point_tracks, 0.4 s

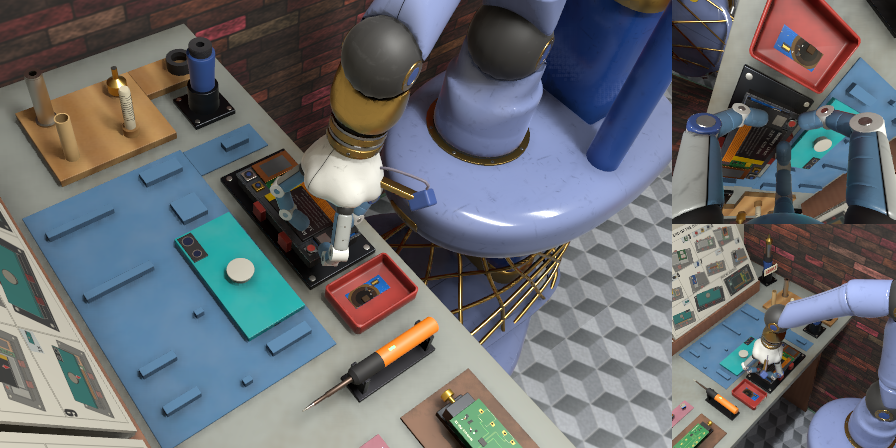R -17 15 829, -24 67 71, -76 33 -56, 37, tips 0 -28 136, 22 13 133, -23 13 133. Camera 707, 10 -60 -79
0: (345.5, 160.6, 0.745)
1: (338.7, 227.6, 0.845)
2: (301.1, 244.1, 0.813)
3: (0.000, -0.028, 0.136)
4: (0.022, 0.013, 0.133)
5: (-0.023, 0.013, 0.133)

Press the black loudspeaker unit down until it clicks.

0: (346.4, 157.6, 0.741)
1: (338.9, 225.5, 0.842)
2: (301.6, 241.6, 0.810)
3: (0.000, -0.026, 0.134)
5: (-0.022, 0.013, 0.133)
